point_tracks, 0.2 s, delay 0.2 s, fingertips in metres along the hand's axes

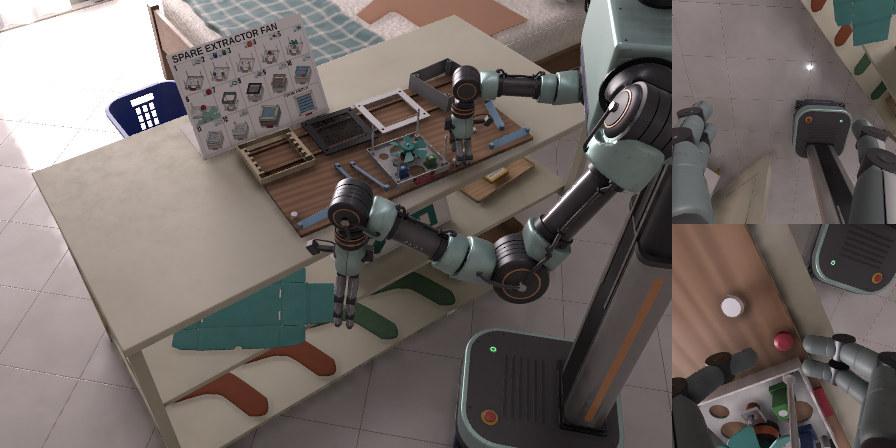R 332 -183 1815, 3 72 70, 13 69 -71, 38, tips 0 -32 131, 12 24 131, -12 23 131. L 30 131 1301, 2 70 71, 21 -70 68, 126, tips 0 75 145, 12 -74 147, -12 -74 147. Base. Camera 1214, -2 -70 -71
0: (460.6, 120.4, 1.731)
1: (453.3, 150.0, 1.836)
2: (458.7, 163.1, 1.794)
3 thumb: (0.000, -0.032, 0.131)
4 index: (0.012, 0.024, 0.131)
5 middle: (-0.012, 0.023, 0.131)
10: (350.0, 248.6, 1.215)
11: (357.2, 262.0, 1.351)
12: (343.0, 319.4, 1.251)
13 thumb: (0.000, 0.075, 0.145)
14 index: (0.012, -0.074, 0.147)
15 middle: (-0.012, -0.074, 0.147)
base: (0.000, 0.000, 0.000)

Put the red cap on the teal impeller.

0: (460.5, 121.6, 1.734)
1: (453.7, 152.2, 1.835)
2: (458.2, 163.0, 1.801)
3 thumb: (0.000, -0.024, 0.130)
4 index: (0.012, 0.022, 0.130)
5 middle: (-0.012, 0.021, 0.131)
10: (350.1, 248.6, 1.215)
11: (357.2, 262.0, 1.350)
12: (343.1, 319.4, 1.251)
